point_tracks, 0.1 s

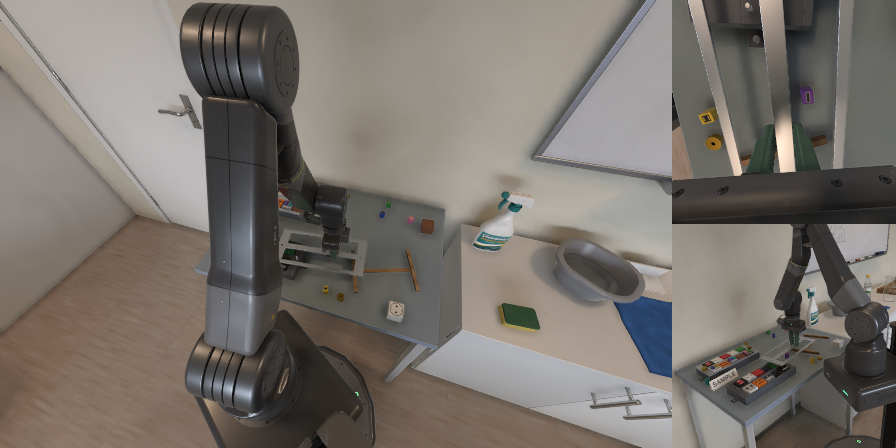R -5 88 786, 1 64 77, 19 -75 63, 18. Base. Head -43 50. Camera 737, 0 -64 -76
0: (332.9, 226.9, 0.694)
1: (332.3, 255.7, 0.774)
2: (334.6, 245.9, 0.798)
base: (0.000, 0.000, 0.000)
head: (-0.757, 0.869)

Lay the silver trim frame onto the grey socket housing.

0: (315.8, 224.9, 0.698)
1: (316.8, 252.4, 0.781)
2: (319.1, 245.3, 0.799)
